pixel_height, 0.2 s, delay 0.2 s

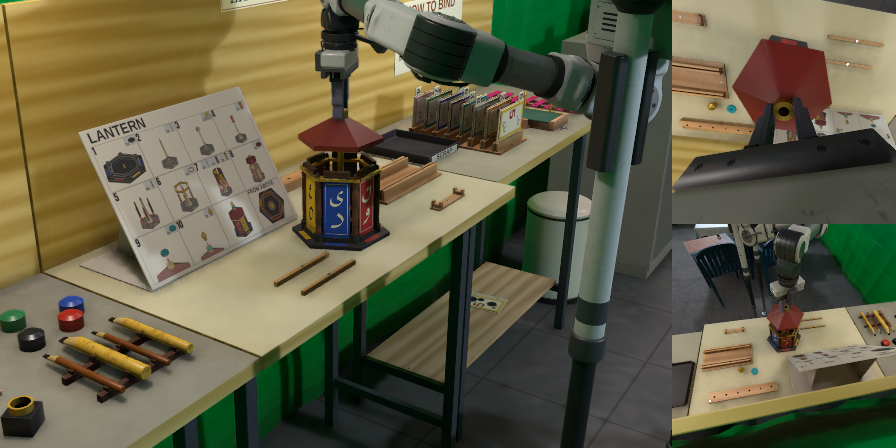R 9 422 1606, 1 100 0, -25 0 -97, 26. Base. Camera 677, 0 38 93, 100 0 0

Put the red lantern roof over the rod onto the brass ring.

R340124228500500500474 B500500500
